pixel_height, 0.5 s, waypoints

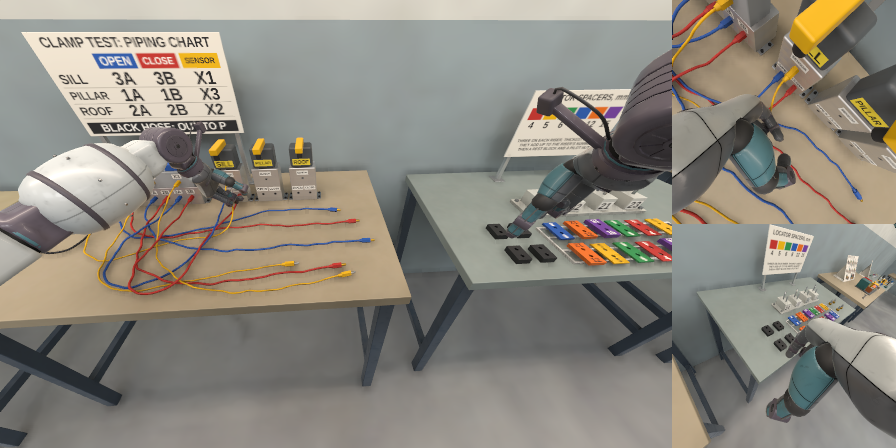R 363 274 340, -18 98 13, 83 8 56, 60, tips 22 3 153, 21 113 154, 9 54 92. L -295 424 636, 79 60 12, 60 -72 -36, 14, tips 24 -34 133, 26 -82 135, 9 -54 92. Base. Head -4 40. Camera 531, 0 64 77, 100 0 0

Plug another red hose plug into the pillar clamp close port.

R530218257500500500501t500500500i500500500m500500500 L284201090534551532501t500500500i500499501m499500501 B500500500
